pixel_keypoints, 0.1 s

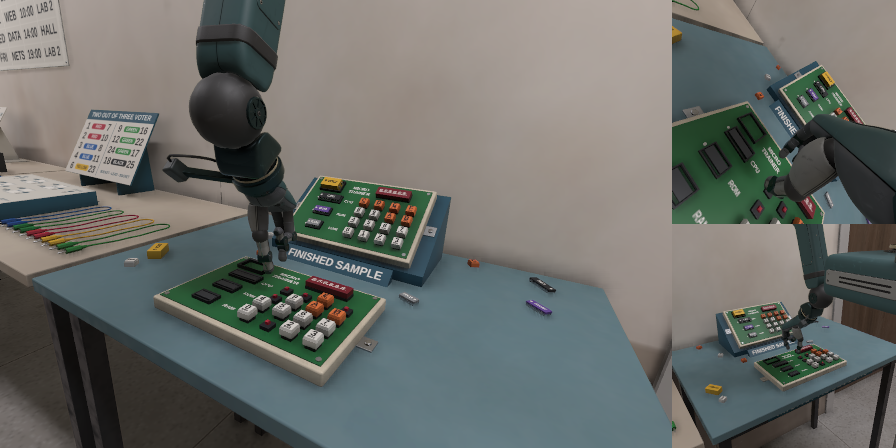R -93 53 510, 2 97 25, 28 -24 93, 19, tips 15 23 124, 15 71 126, 6 44 74. Base. Camera 272, 5 -96 -29

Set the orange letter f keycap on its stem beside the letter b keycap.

R418424622430531629434521615t499500500i500500500m500500500 B500500500
